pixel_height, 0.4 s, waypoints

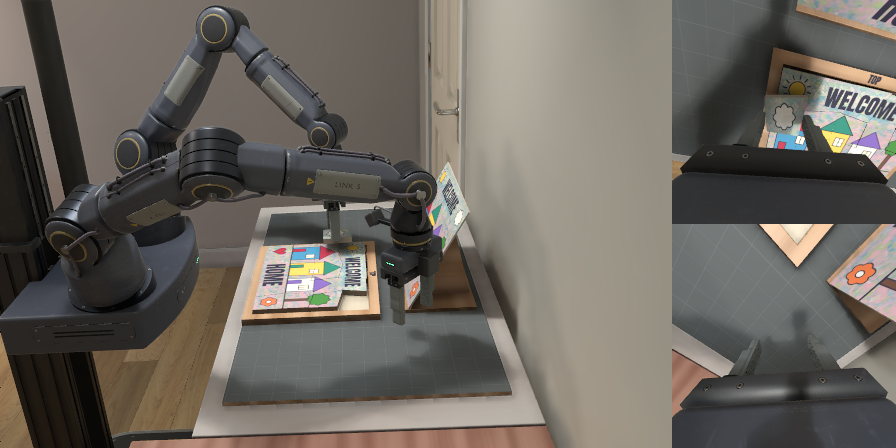R 96 614 1049, 0 100 0, 68 0 73, 67. L -42 626 1429, 0 100 0, 12 0 -99, 53. Base. Camera 697, -2 39 92, 100 6 0

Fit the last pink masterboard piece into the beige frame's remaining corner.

R412307083 L342248072500589500497 B500500500
